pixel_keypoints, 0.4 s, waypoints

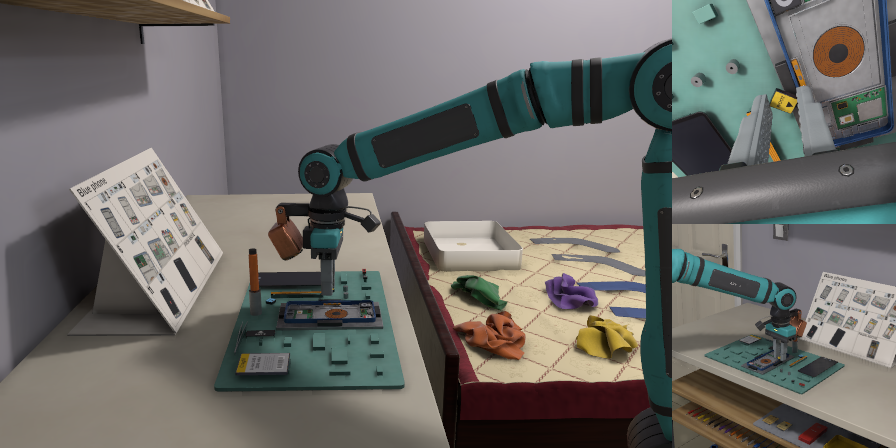R -15 117 1100, 0 96 29, -12 28 -95, 23. Base. Camera 1274, -1 -96 -29

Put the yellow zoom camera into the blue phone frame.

R470508479479596472464604488 B500500500
